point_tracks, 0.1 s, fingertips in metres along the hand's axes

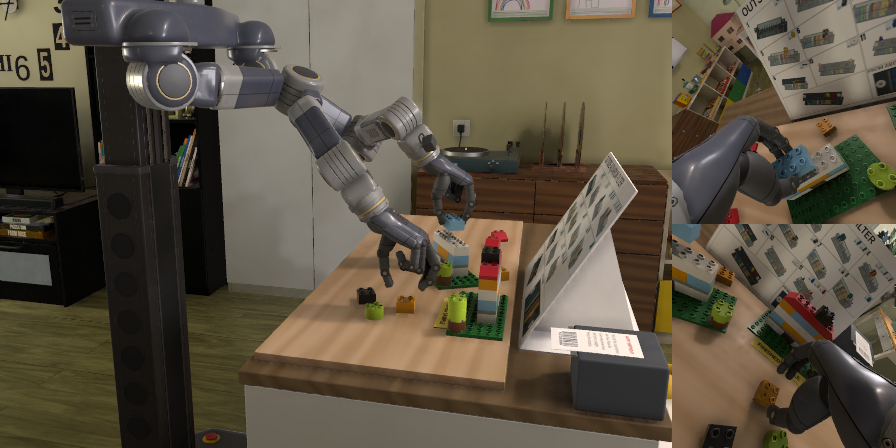R 125 101 1191, 1 97 24, 99 3 -17, 43, tips 15 17 124, 24 76 125, 6 76 125, -10 40 66, -21 39 59. L 244 -13 1397, 0 97 24, -98 5 -18, 27, tips 15 -24 124, 24 -66 126, 6 -66 125, -10 -42 56, -22 -41 51. Base. Camera 456, -1 -97 -24
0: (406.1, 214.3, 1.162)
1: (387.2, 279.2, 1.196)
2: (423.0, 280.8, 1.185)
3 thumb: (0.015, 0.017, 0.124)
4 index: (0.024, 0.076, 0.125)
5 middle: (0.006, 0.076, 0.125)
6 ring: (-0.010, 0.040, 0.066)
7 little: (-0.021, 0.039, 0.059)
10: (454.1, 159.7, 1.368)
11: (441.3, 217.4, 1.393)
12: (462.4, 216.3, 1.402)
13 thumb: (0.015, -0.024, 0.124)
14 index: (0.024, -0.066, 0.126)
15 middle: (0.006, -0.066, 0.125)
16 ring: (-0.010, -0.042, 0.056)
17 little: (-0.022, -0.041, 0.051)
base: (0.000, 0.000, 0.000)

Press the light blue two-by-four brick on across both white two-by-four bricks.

0: (406.1, 214.3, 1.162)
1: (387.4, 279.2, 1.196)
2: (422.9, 280.8, 1.185)
4 index: (0.025, 0.075, 0.125)
5 middle: (0.006, 0.075, 0.125)
10: (452.8, 166.6, 1.375)
11: (443.7, 223.9, 1.400)
12: (458.0, 223.0, 1.406)
13 thumb: (0.017, -0.040, 0.120)
14 index: (0.023, -0.056, 0.123)
15 middle: (0.006, -0.059, 0.123)
16 ring: (-0.010, -0.041, 0.057)
